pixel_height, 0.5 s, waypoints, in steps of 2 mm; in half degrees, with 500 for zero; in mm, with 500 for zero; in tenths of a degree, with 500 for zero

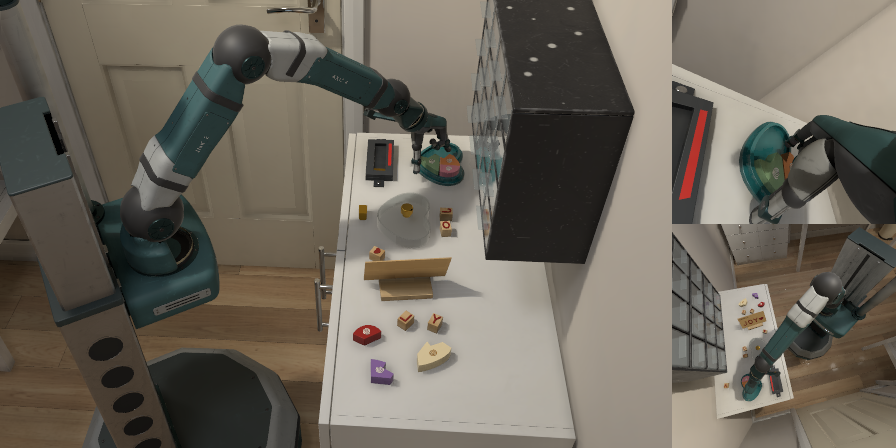R 199 1018 1255, 16 98 -14, 73 -2 69, 66, tips 15 -10 124, 15 99 126, 7 43 73. Base. Camera 1855, -2 70 71, 100 2 0

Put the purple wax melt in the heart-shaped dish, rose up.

R423186449502540515501t500500500i500504498m500500501 B500500500
